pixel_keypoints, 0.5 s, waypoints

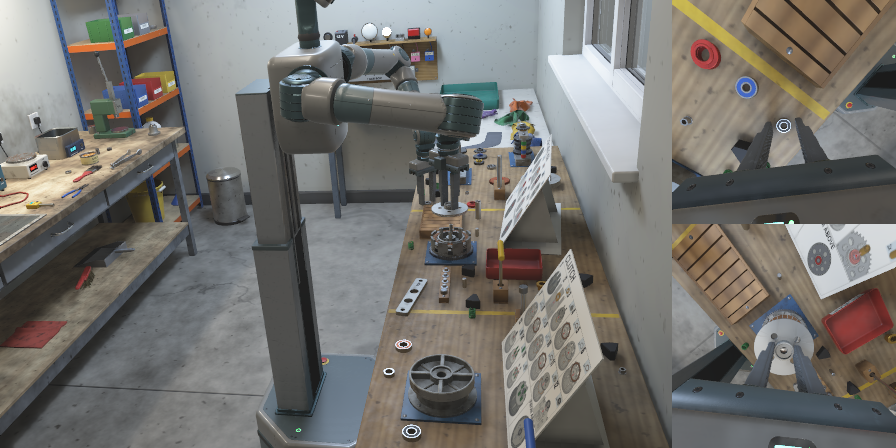R 353 -63 2015, 9 92 39, 55 28 -78, 35. L 349 -92 2476, 9 91 40, -83 29 -48, 42. Base. Camera 953, -10 -91 -40

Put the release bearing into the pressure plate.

R611414500607465498617471502 L588420500586465503593461498 B500500500
